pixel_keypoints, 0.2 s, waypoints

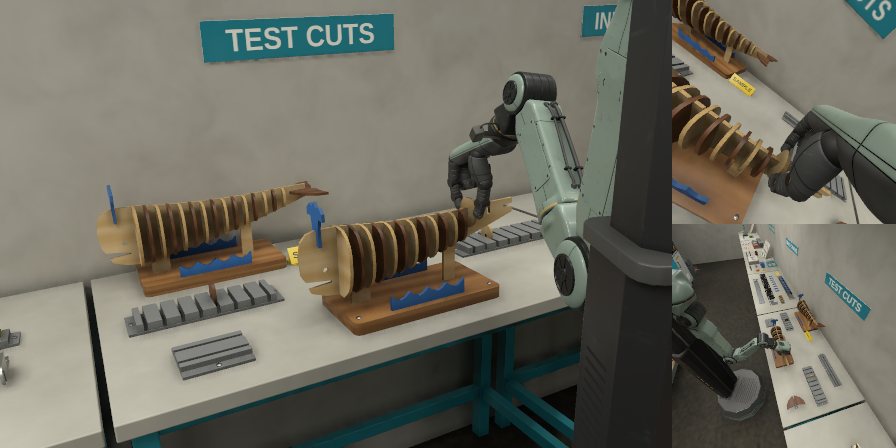R 263 -37 1157, 3 94 35, -42 -31 85, 24, tips 19 26 148, 20 84 150, 8 54 76, -14 51 67. Base. Camera 1307, -5 -95 -31

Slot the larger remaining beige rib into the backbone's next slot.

R631399502635489509627483498t502525494i504476493m500500500r500500500 B500500500
